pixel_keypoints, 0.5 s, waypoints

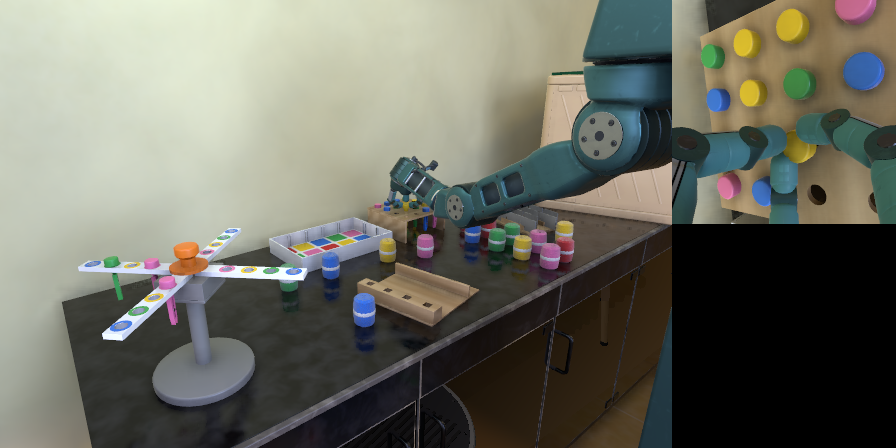R 218 -70 1347, 14 53 83, -11 84 -52, 12, tips 0 -7 146, 16 9 151, -16 9 151. Base. Camera 475, -4 -95 -32

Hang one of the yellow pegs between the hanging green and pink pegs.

R568395482569431481568438486t500501500i486492492m514492493 B500500500
